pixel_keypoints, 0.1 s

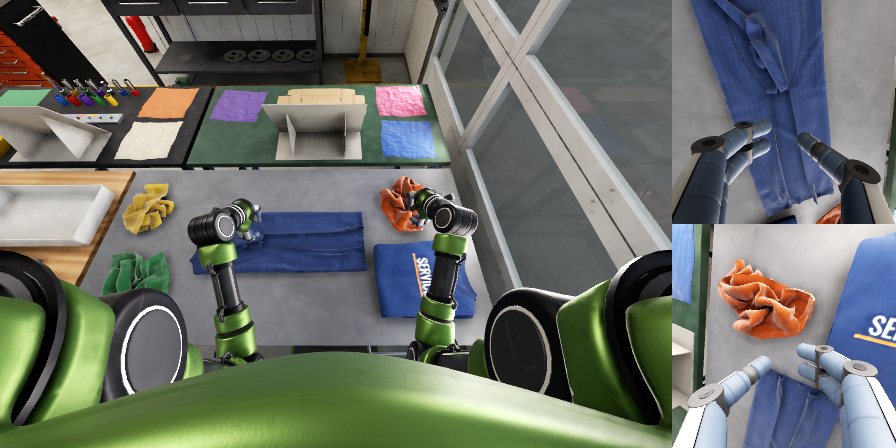R 261 -44 798, 0 13 99, 34 93 -13, 28, tips 0 -23 145, 12 22 146, -12 22 147. L -264 8 772, 0 27 96, 27 -93 27, 28, tips 0 23 145, 12 -22 147, -12 -22 147. Base. Head 0 62. Camera 1683, -1 -47 -88

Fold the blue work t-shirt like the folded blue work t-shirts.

R587467499571468500577491498i500500500m500500500 L403485502421490504415514500t500500500i500500500m500500500 B500500500 E501500
